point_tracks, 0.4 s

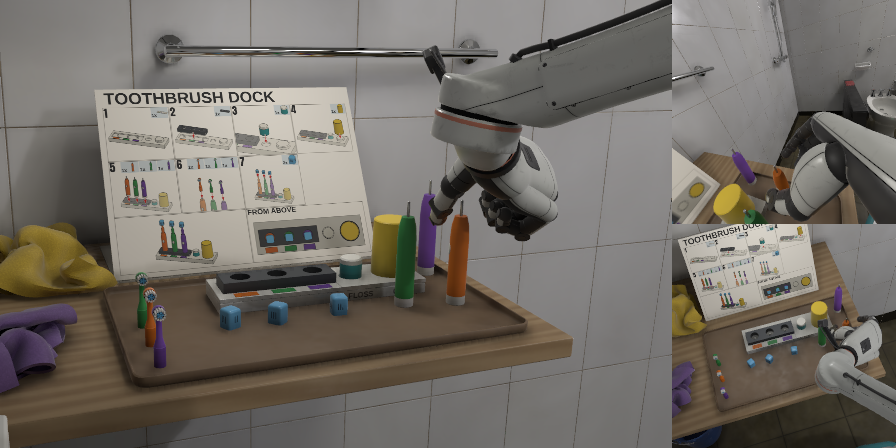R 176 -17 1059, -32 48 82, 91 -9 41, 39, tips 21 25 177, 21 108 178, 9 62 105, -14 57 94, -30 55 85. Camera 1190, 3 -97 -26
0: (512.1, 161.3, 0.961)
1: (448.2, 211.9, 1.047)
2: (485.2, 208.4, 1.071)
3: (0.021, 0.025, 0.177)
4: (0.021, 0.108, 0.178)
5: (0.009, 0.062, 0.105)
6: (-0.014, 0.057, 0.094)
7: (-0.030, 0.055, 0.085)

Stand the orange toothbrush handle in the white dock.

0: (506.9, 182.2, 0.974)
1: (449.4, 229.9, 1.064)
2: (476.1, 227.1, 1.081)
3: (0.021, 0.034, 0.177)
4: (0.021, 0.097, 0.178)
5: (0.009, 0.062, 0.106)
6: (-0.015, 0.057, 0.094)
7: (-0.030, 0.056, 0.085)
